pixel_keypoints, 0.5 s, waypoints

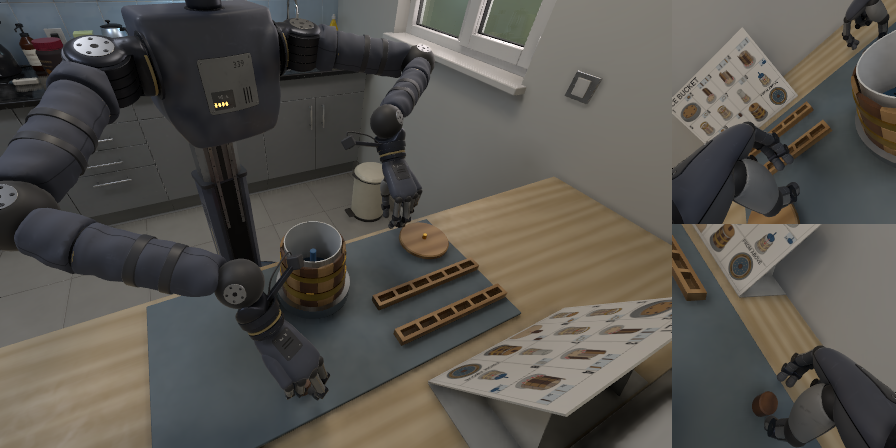R -61 271 564, -5 74 67, 79 44 -42, 46, tips 16 17 125, 23 77 126, 6 77 126, -10 40 67, -21 39 60. L 131 -15 755, -4 75 66, -39 -62 69, 23, tips 15 -28 124, 23 -66 125, 6 -65 125, -10 -40 66, -21 -39 59. Base. Camera 1530, 5 -74 -67

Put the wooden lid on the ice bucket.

R463674500453708498478740502t500500500i500500500m500500500r500500500l500500500 L603448651586493638597510638t500499500i500500499m500501500r500500500l500500500 B500500500
